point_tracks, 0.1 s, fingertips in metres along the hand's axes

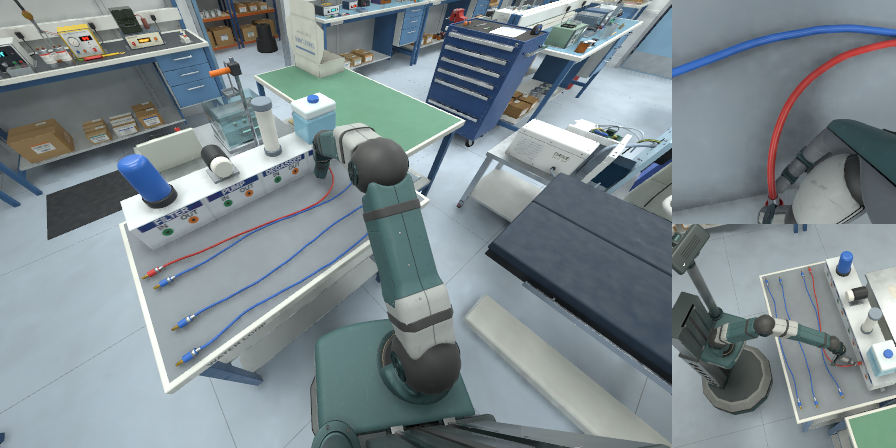R -48 -246 930, 3 -47 88, -32 83 45, 8, tips 16 31 124, 15 63 125, 6 44 71. Base. Camera 632, 0 -61 -79
0: (320.7, 170.8, 0.824)
1: (324.3, 160.0, 0.924)
2: (322.3, 166.3, 0.937)
3 thumb: (0.016, 0.031, 0.124)
4 index: (0.015, 0.063, 0.125)
5 middle: (0.006, 0.044, 0.071)
base: (0.000, 0.000, 0.000)

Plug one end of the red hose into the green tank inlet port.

0: (318.4, 171.6, 0.805)
1: (322.8, 159.1, 0.902)
2: (319.8, 168.3, 0.920)
3 thumb: (0.016, 0.024, 0.124)
4 index: (0.015, 0.070, 0.125)
5 middle: (0.007, 0.043, 0.073)
